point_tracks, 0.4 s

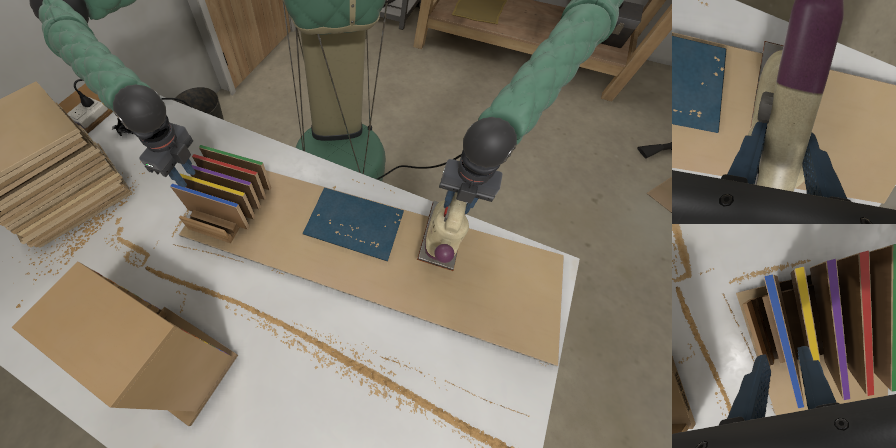R -368 -117 836, 3 49 87, 34 -82 45, 29. L 282 -44 796, 3 49 87, 93 29 -20, 34. Base. Camera 1669, -3 -49 -87
0: (161.1, 140.6, 0.731)
1: (178.7, 182.8, 0.825)
2: (189.6, 167.6, 0.847)
10: (472.6, 172.0, 0.692)
11: (468.2, 207.4, 0.791)
12: (444.6, 200.8, 0.802)
base: (0.000, 0.000, 0.000)

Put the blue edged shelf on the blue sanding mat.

0: (181.4, 161.4, 0.779)
1: (196.3, 198.5, 0.873)
2: (205.4, 184.9, 0.894)
10: (473.3, 170.3, 0.688)
11: (466.6, 205.5, 0.788)
12: (447.2, 200.0, 0.797)
base: (0.000, 0.000, -0.001)
